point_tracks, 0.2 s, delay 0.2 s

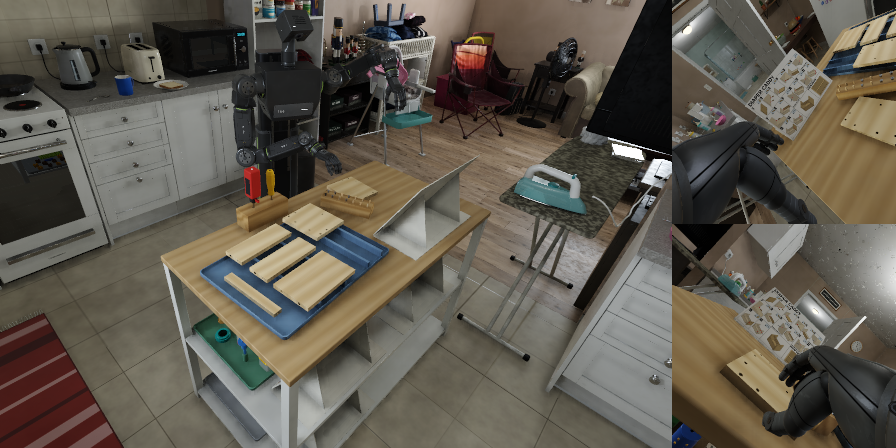R -3 -234 1733, 34 92 19, 65 -8 -76, 42, tips 13 12 104, 17 66 105, 4 66 105, -10 67 102, -23 69 91. L 250 -532 1719, -8 82 57, -45 -54 72, 81, tips 13 10 103, 18 -89 104, 3 -90 105, -11 -90 102, -24 -88 86. Base. Camera 1646, 7 -82 -57
0: (325.3, 145.8, 1.711)
1: (330.0, 172.5, 1.757)
2: (338.9, 170.0, 1.710)
3: (0.013, 0.012, 0.104)
4: (0.017, 0.066, 0.105)
5: (0.004, 0.066, 0.105)
6: (-0.010, 0.067, 0.102)
7: (-0.023, 0.069, 0.091)
10: (395.4, 76.4, 1.651)
11: (384.8, 100.7, 1.755)
12: (397.2, 107.8, 1.683)
13: (0.013, 0.010, 0.103)
14: (0.018, -0.089, 0.104)
15: (0.003, -0.090, 0.105)
16: (-0.011, -0.090, 0.102)
17: (-0.024, -0.088, 0.086)
base: (0.000, 0.000, 0.000)

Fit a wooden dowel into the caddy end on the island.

0: (325.3, 145.4, 1.711)
1: (330.0, 172.1, 1.757)
2: (338.8, 169.6, 1.710)
4: (0.018, 0.065, 0.105)
6: (-0.010, 0.067, 0.103)
10: (395.5, 76.5, 1.651)
11: (384.9, 100.8, 1.754)
12: (397.3, 107.9, 1.683)
